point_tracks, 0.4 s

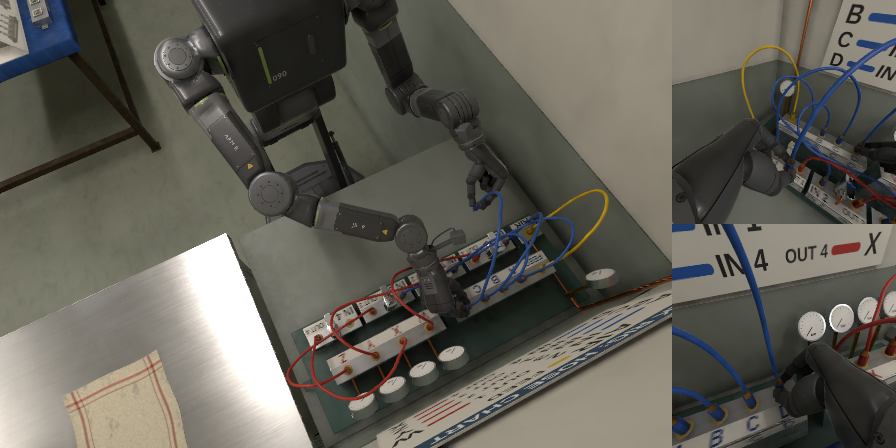R 293 187 921, 73 39 56, -16 90 -42, 0, tips 16 37 123, 16 59 126, 6 45 62, -10 44 56, -22 42 51. L 336 -49 947, -15 89 43, -96 -24 16, 3, tips 15 -32 124, 16 -55 126, 6 -45 63, -10 -43 56, -22 -42 51. Base. Camera 1076, -7 -37 -93
0: (432.8, 289.5, 0.853)
1: (464.2, 301.0, 0.925)
2: (464.0, 309.6, 0.917)
3: (0.016, 0.037, 0.123)
4: (0.016, 0.059, 0.126)
5: (0.006, 0.045, 0.062)
6: (-0.010, 0.044, 0.056)
7: (-0.022, 0.042, 0.051)
10: (495.2, 152.4, 0.896)
11: (474.0, 201.0, 0.949)
12: (484.0, 203.2, 0.945)
13: (0.015, -0.032, 0.124)
14: (0.016, -0.055, 0.126)
15: (0.006, -0.045, 0.063)
16: (-0.010, -0.043, 0.056)
17: (-0.022, -0.042, 0.051)
base: (0.000, 0.000, 0.000)

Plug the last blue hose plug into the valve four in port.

0: (429.9, 288.6, 0.875)
1: (460.6, 300.5, 0.947)
2: (460.4, 308.9, 0.938)
3: (0.020, 0.073, 0.103)
4: (0.024, 0.020, 0.103)
5: (0.006, 0.045, 0.063)
6: (-0.010, 0.043, 0.056)
10: (495.0, 152.3, 0.896)
11: (474.4, 201.0, 0.949)
12: (483.1, 202.9, 0.945)
13: (0.017, -0.049, 0.118)
14: (0.019, -0.036, 0.118)
16: (-0.010, -0.042, 0.056)
